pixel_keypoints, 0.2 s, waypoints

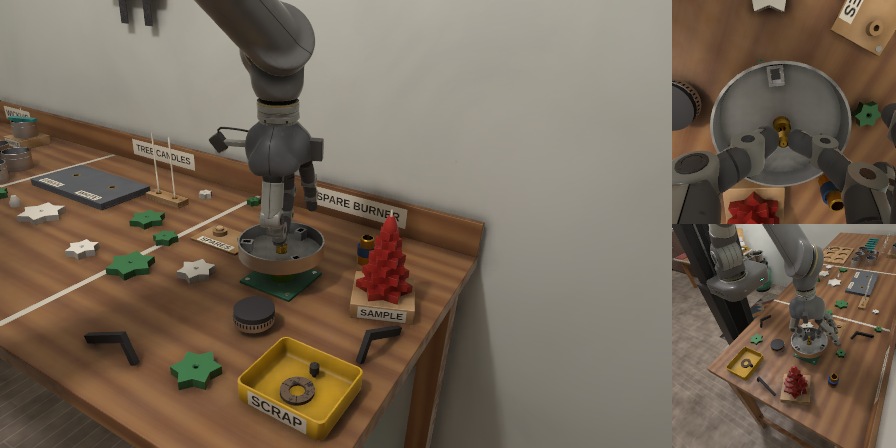R -87 5 770, -3 87 49, 15 -48 87, 6, tips 0 -17 175, 30 95 177, 0 13 177, -30 99 175. Camera 1239, 5 -90 -43

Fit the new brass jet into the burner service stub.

R443403503444512507447503500t500513495i500500500m500479491r500500500
